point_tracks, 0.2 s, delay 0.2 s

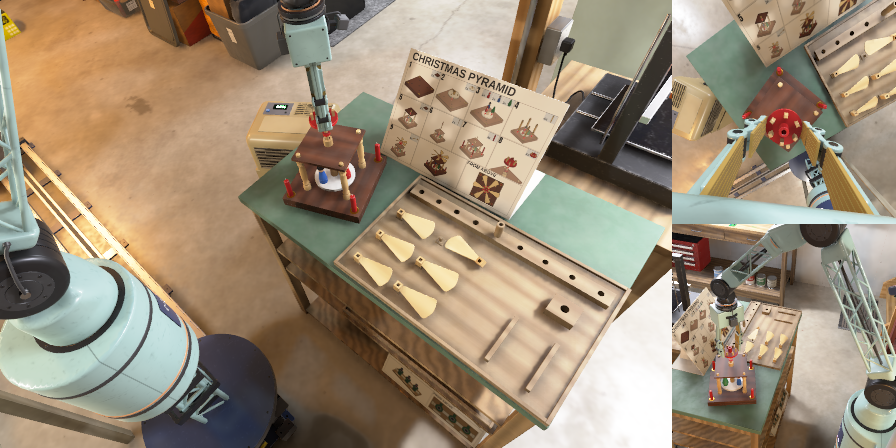R -33 -270 985, 13 57 81, 13 80 -59, 68. Base. Camera 903, -13 -57 -81
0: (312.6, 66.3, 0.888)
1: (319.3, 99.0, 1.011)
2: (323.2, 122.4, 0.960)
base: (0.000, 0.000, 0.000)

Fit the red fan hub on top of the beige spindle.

0: (313.4, 70.5, 0.897)
1: (320.2, 103.7, 1.016)
2: (323.7, 124.4, 0.971)
